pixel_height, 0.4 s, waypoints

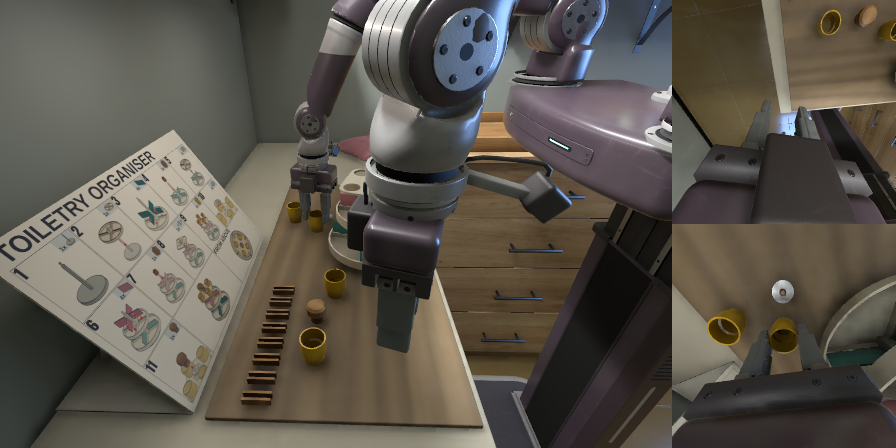R -55 398 690, 0 100 0, 95 0 -30, 38. L 54 238 219, 0 100 0, 34 0 94, 36. Base. Camera 449, -1 52 85, 100 2 0

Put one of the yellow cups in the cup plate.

R315211059500500500490 L398316210 B500500500
